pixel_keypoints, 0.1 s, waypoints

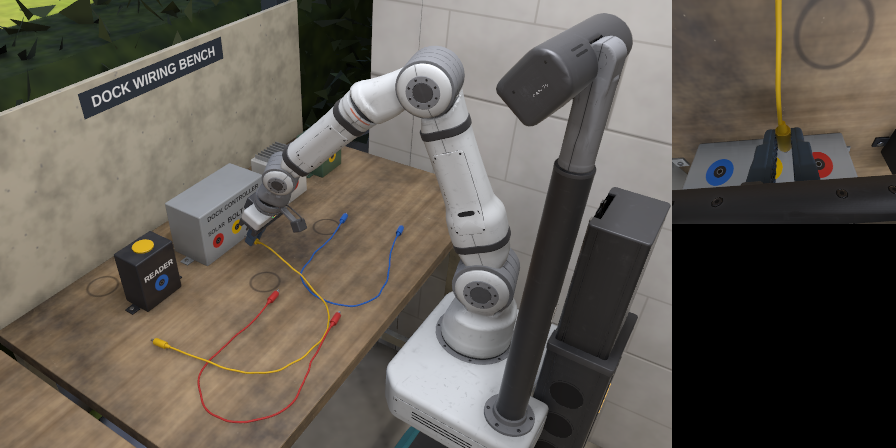R -190 31 1358, -36 60 72, -55 49 -68, 13. Camera 1761, -1 -81 -58

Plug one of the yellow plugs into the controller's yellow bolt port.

R432462517421506513415513520
